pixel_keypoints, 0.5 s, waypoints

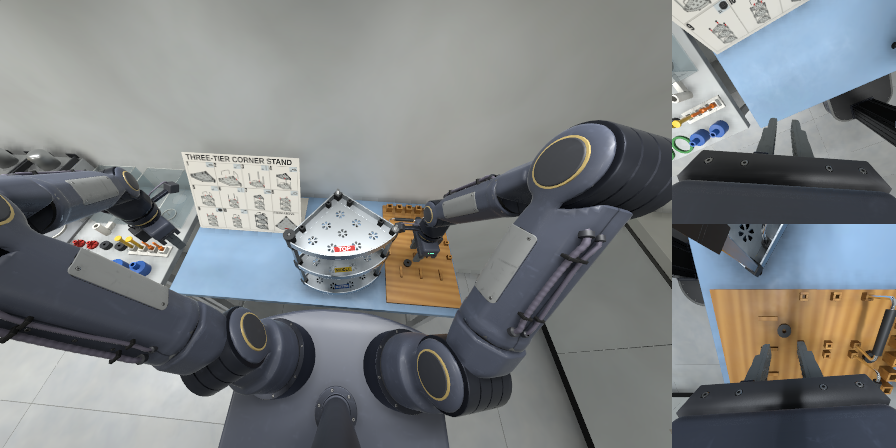R 264 95 746, -1 55 83, -1 -83 55, 37. L -447 51 629, 0 55 84, 82 48 -31, 20. Base. Camera 785, 0 -55 -84

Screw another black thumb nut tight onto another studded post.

R581532600571567589569545585 L311489500345531500337520500 B500500500
